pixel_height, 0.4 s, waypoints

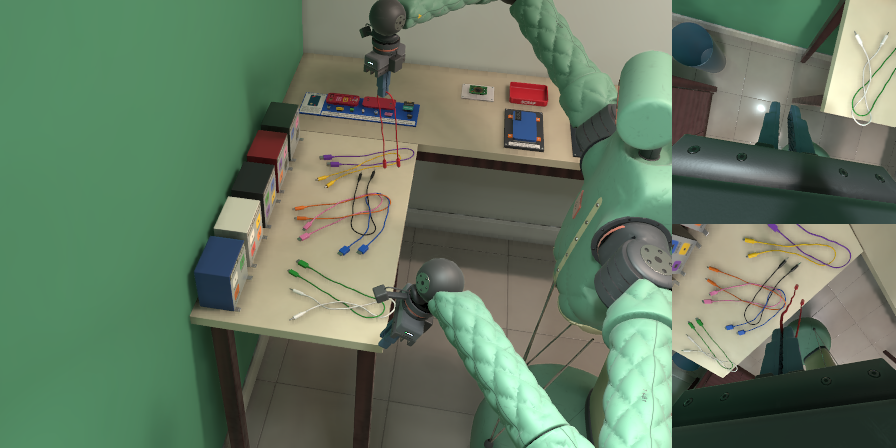R 132 1023 1609, 0 100 0, 67 0 74, 2. L 113 1167 916, -42 90 8, 18 0 98, 12. Base. Camera 1366, 1 68 73, 100 -1 0

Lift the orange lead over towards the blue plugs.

R347118340500523501498 L385338199500500500500 B500500500
